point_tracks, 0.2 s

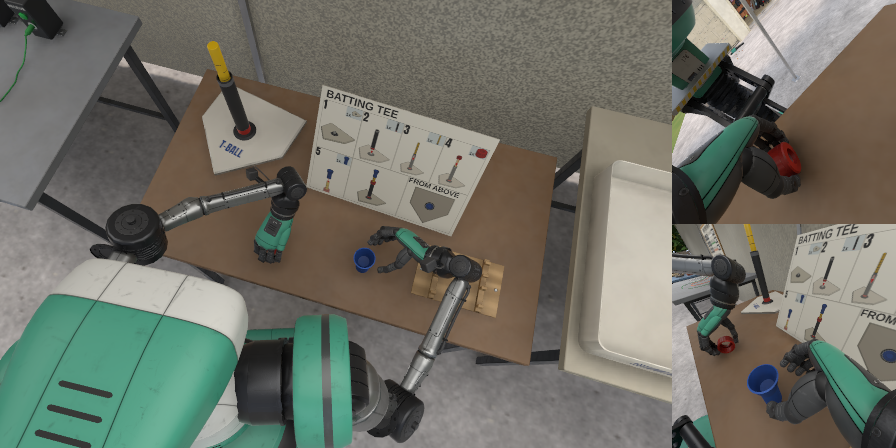R 103 76 1008, -70 40 60, -25 -91 32, 56, tips 15 11 125, 21 82 125, 4 82 125, -13 83 122, -28 85 110. L -168 50 1075, -1 33 95, 51 -81 29, 48, tips 15 -14 125, 21 -77 126, 4 -77 126, -12 -74 122, -27 -77 109. Base. Camera 1057, 0 -33 -94
0: (416.8, 235.5, 0.937)
1: (381.4, 268.7, 0.996)
2: (372.7, 239.7, 1.021)
3: (0.015, 0.011, 0.125)
4: (0.021, 0.082, 0.125)
5: (0.004, 0.082, 0.125)
6: (-0.013, 0.083, 0.122)
7: (-0.028, 0.085, 0.110)
10: (263.8, 227.5, 0.961)
11: (278.0, 231.4, 1.084)
12: (263.6, 252.7, 1.065)
13: (0.015, -0.014, 0.125)
14: (0.021, -0.077, 0.126)
15: (0.004, -0.077, 0.126)
16: (-0.012, -0.074, 0.122)
17: (-0.027, -0.077, 0.109)
base: (0.000, 0.000, 0.000)

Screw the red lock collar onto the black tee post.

0: (416.8, 235.5, 0.937)
1: (381.5, 268.6, 0.996)
2: (372.8, 239.8, 1.020)
6: (-0.012, 0.083, 0.122)
10: (262.8, 226.6, 0.953)
11: (275.4, 233.4, 1.074)
12: (264.6, 249.3, 1.059)
13: (0.016, -0.033, 0.121)
14: (0.020, -0.068, 0.124)
15: (0.004, -0.073, 0.124)
16: (-0.012, -0.072, 0.122)
17: (-0.027, -0.075, 0.110)
